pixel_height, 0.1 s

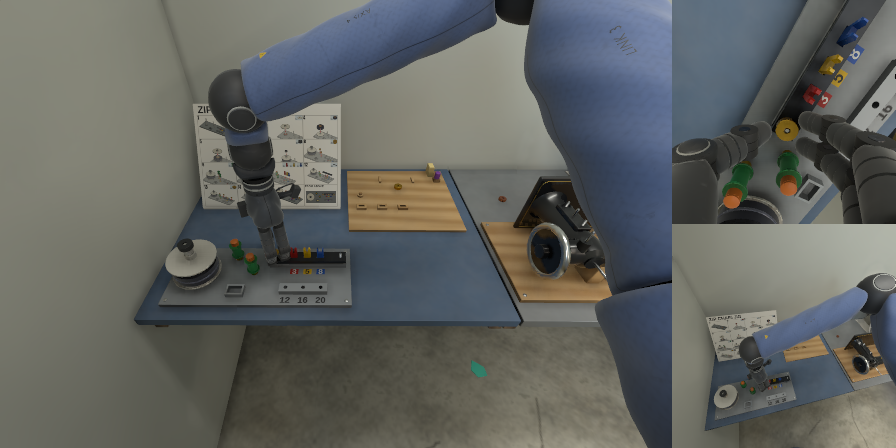R -152 530 487, 0 100 0, 45 0 -89, 27, tips 0 -25 177, 15 25 178, -15 24 178. Base. Head -5 43. Camera 594, 0 68 73, 100 0 0

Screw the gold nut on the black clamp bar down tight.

R272247063500477500499t500500500i500500500m500500500 B500500500 E500501
